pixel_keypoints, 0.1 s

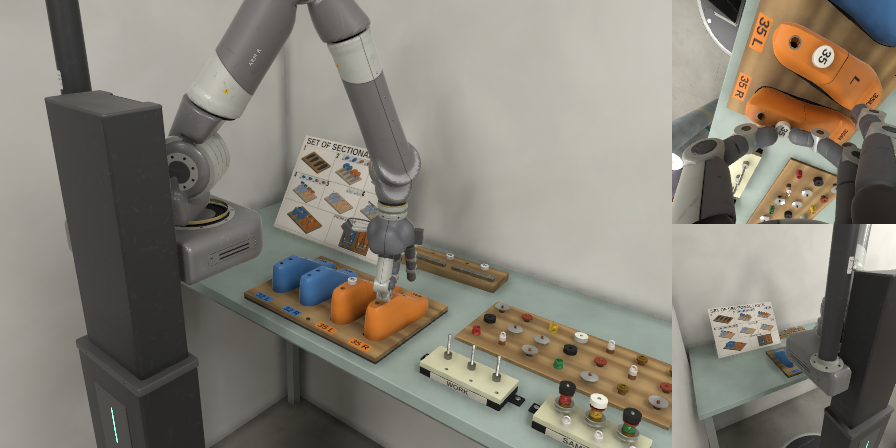R 111 143 1239, -1 92 38, 31 -36 88, 13, tips 0 -20 158, 30 97 175, 0 16 159, -30 98 175. Base. Camera 709, 1 -92 -38

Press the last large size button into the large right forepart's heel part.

R553528502549609507552602498t500517490i500498501m500473483r500498501 B500500500
